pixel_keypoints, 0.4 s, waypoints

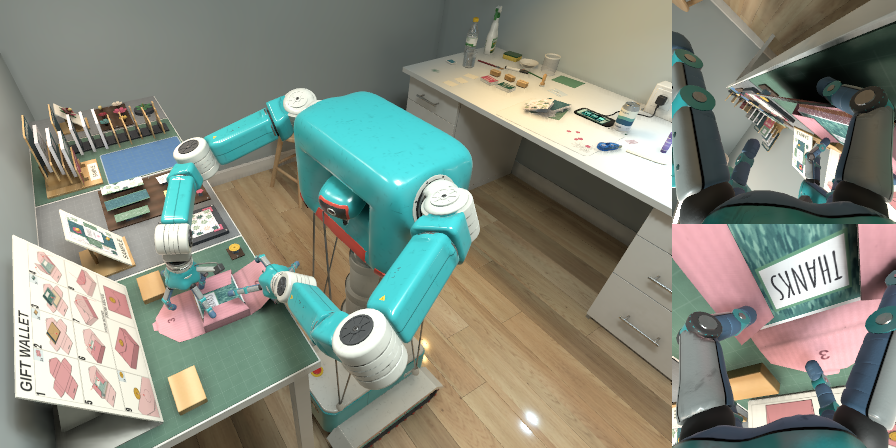R -379 183 1078, -10 70 70, -62 50 -60, 70, tips 0 -41 123, 101 0 104, 0 42 124, -95 0 110. L -185 138 1092, -47 -1 88, 30 94 17, 80, tips 0 47 123, 91 0 113, 0 -47 123, -96 0 109. Base. Camera 881, 0 -75 -66

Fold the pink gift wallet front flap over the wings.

R346562505367590507336624502t500499502i501500497m500501500r498500498 L432585474424600477412549478t500499501i503500497m500500500r500500500 B500500500
